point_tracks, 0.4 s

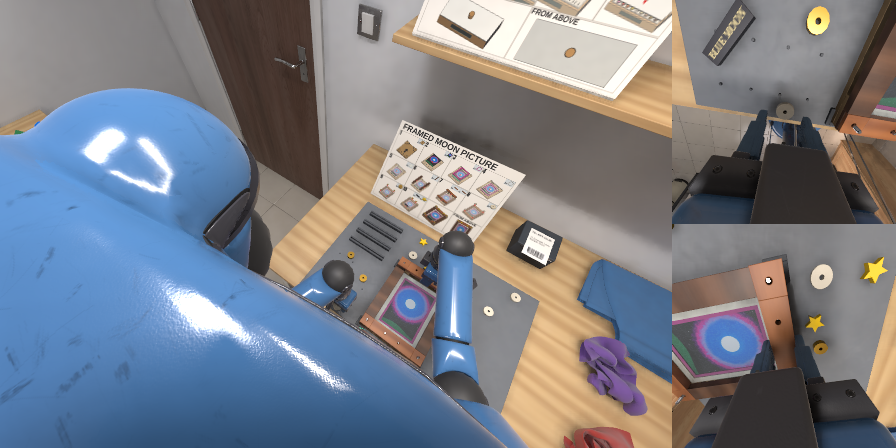R 290 167 824, 0 51 86, 60 -69 41, 31. L 5 236 793, 0 51 86, 80 51 -31, 47. Base. Camera 862, 0 -51 -86
0: (440.2, 261.4, 0.721)
1: (423.4, 282.4, 0.814)
2: (430.7, 270.0, 0.835)
10: (336.8, 288.9, 0.690)
11: (345.6, 307.5, 0.782)
12: (327.8, 294.2, 0.803)
base: (0.000, 0.000, 0.000)

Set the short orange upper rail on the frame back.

0: (439.3, 262.3, 0.730)
1: (425.0, 279.2, 0.829)
2: (427.8, 274.4, 0.837)
10: (336.8, 289.0, 0.690)
11: (345.6, 307.5, 0.782)
12: (327.8, 294.2, 0.803)
